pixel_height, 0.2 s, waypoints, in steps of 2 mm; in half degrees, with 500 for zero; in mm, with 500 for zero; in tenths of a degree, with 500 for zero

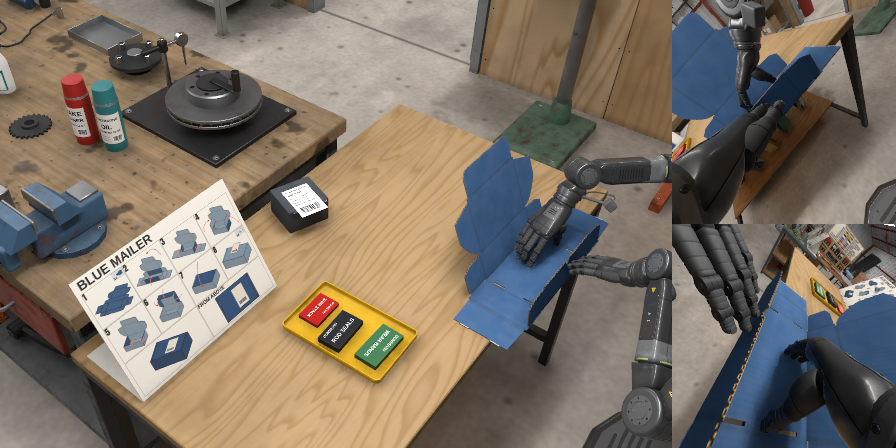R 531 1278 1288, -4 100 -1, -76 -3 -65, 96, tips 14 -12 123, 21 106 124, 4 107 126, -13 107 121, -28 105 102. L 647 1256 1127, -2 100 3, 54 3 -84, 28, tips 55 -104 74, 27 -143 97, 5 -150 105, -18 -145 98, -40 -122 85. Base. Camera 2093, 0 68 74, 100 0 0

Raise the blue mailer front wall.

R542254401501500496500t502503501m500500499r500501500l500499500 L594284422483500489504t501500500i500499500m499492491r501500500l500499500 B500500500
